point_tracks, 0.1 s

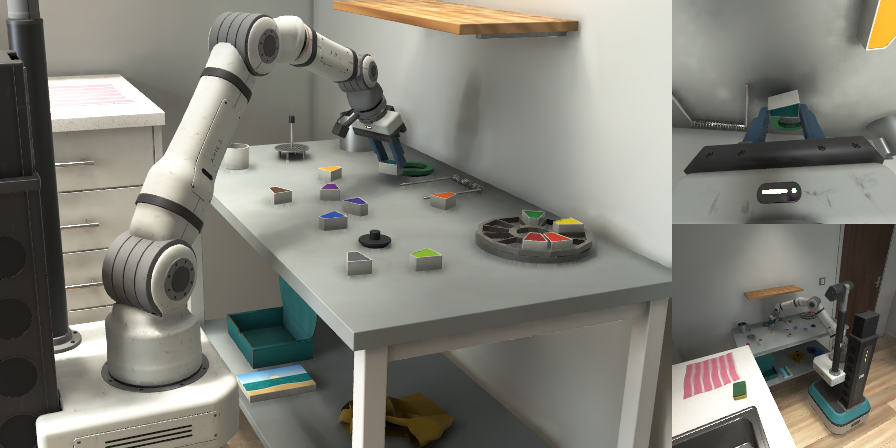R 119 -137 1918, 35 73 59, -68 -23 69, 43. Base. Camera 498, 1 -95 -31
0: (372.4, 113.7, 1.847)
1: (401.7, 161.3, 1.896)
2: (380.2, 155.9, 1.940)
base: (0.000, 0.000, 0.000)

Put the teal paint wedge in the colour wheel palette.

0: (380.3, 102.2, 1.812)
1: (409.2, 151.0, 1.862)
2: (389.7, 146.1, 1.902)
